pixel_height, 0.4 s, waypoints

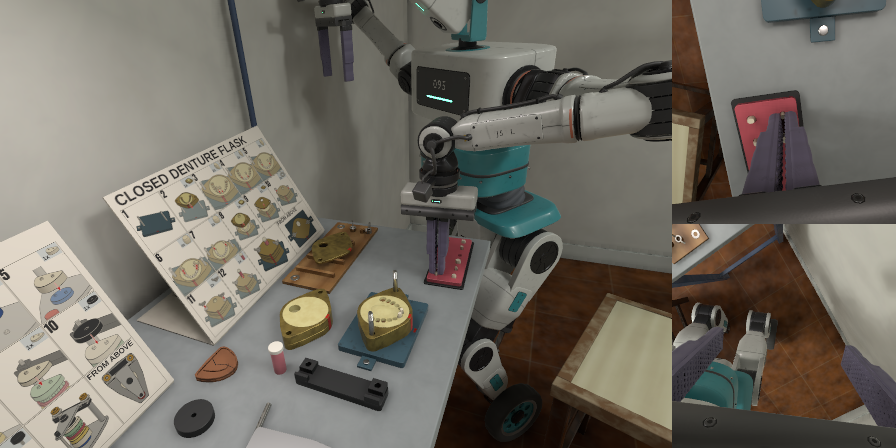R -11 161 1182, 0 100 0, -41 0 91, 128. L 156 470 689, 0 100 0, -92 0 38, 4. Base. Camera 497, -4 46 89, 100 9 0

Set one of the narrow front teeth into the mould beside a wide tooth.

R337073336 L433255059500500500496 B500500500
